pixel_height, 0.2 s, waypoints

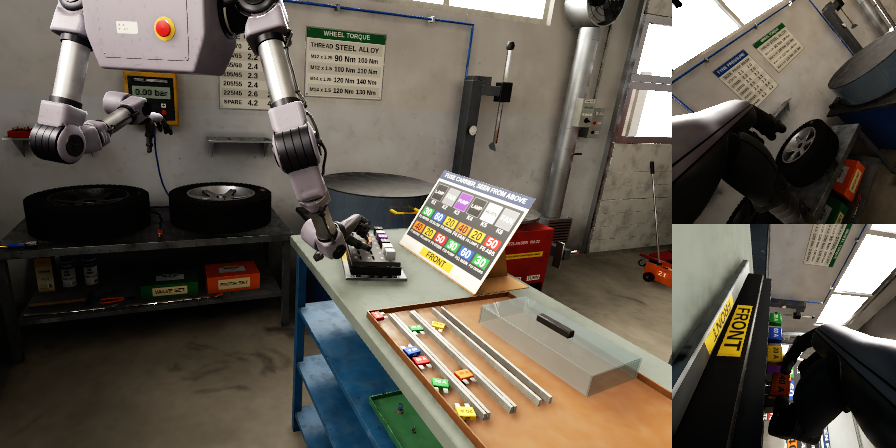R 135 435 1248, 89 43 16, 0 -34 94, 14, tips 15 26 108, 23 65 109, 5 45 63, -12 43 56, -28 40 51. L -617 198 1541, 0 88 48, -25 46 -85, 96, tips 15 12 123, 26 -105 124, 5 -106 125, -16 -106 122, -40 -102 103. Base. Camera 508, 2 29 96, 100 -5 0

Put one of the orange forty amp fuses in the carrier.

R371242071499500500501t500499500i500501500m500500500r500500501l500500500 L158139310499501501500 B500500500
